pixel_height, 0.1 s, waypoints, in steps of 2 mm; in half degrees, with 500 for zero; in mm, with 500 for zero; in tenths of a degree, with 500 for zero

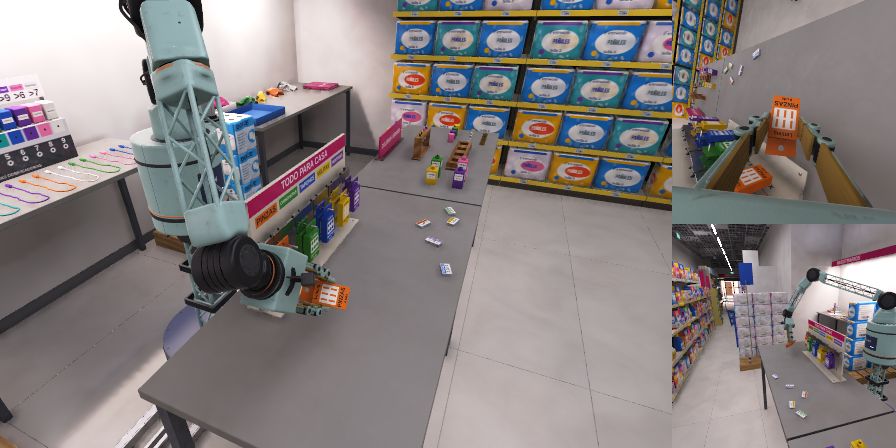R -41 593 705, 41 68 60, -22 72 -66, 55. Base. Camera 1574, -1 50 87, 100 1 0

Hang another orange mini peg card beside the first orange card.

R322278496504471559499 B500499500
